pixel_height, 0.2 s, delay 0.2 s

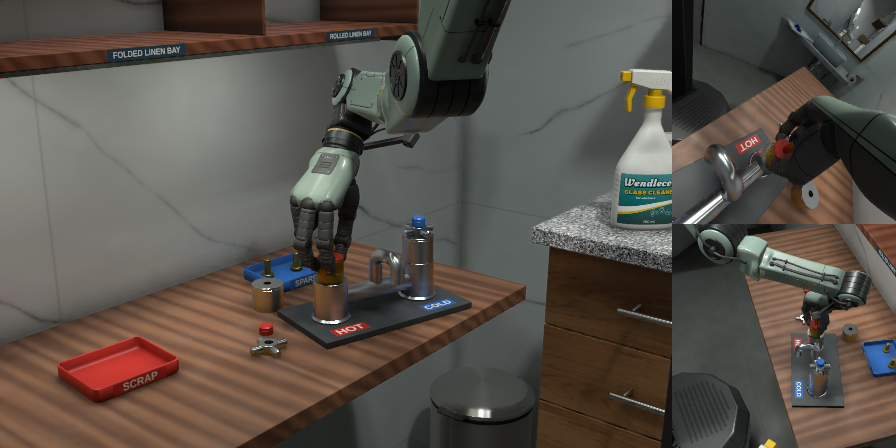R -12 406 1176, 0 100 1, -51 0 -86, 29, tips 19 32 148, 31 79 150, 4 79 149, -13 52 67. Camera 517, 0 29 96, 100 1 0

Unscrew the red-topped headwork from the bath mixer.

R330257111499501499487t500499500i500501500m499500500r500500500
